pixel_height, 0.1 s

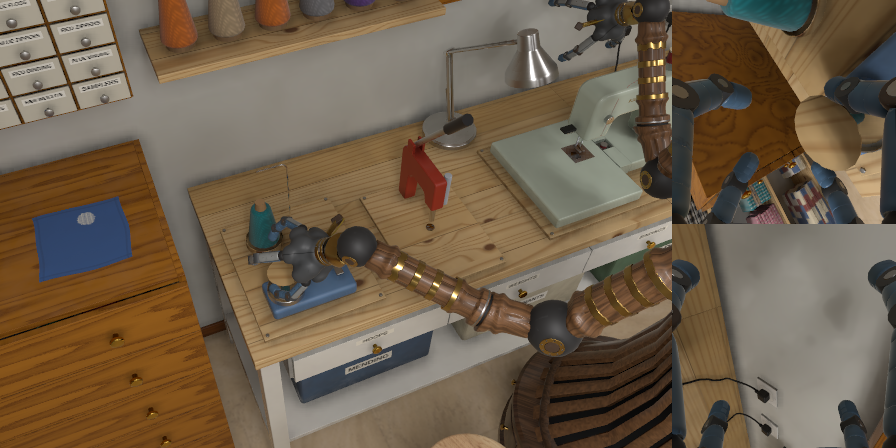R 704 1028 1663, -23 61 75, 49 -60 64, 195, tips 0 -110 179, 109 0 179, 0 109 179, -109 0 179. L -142 1200 940, -65 65 39, 76 51 41, 98, tips 0 64 179, 55 0 177, 0 -53 177, -63 -5 178. Camera 1358, 0 75 66, 100 0 0

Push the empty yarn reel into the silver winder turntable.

R582023330t500500500i500500500r500500500 L274259160500500500506t500503500i504500500m500496500r498501500
